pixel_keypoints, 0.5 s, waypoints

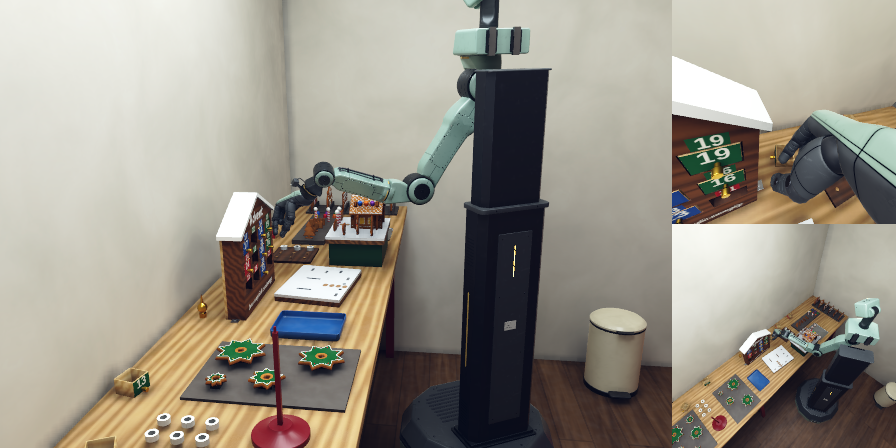R -199 27 2061, -28 96 -2, -63 -17 76, 9, tips 20 37 148, 21 76 150, 8 52 90, -13 48 80. Base. Camera 1611, -2 -96 -28

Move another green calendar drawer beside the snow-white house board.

R435484544434534545426532543t500499501i500500500m500500500r500500500 B500500500
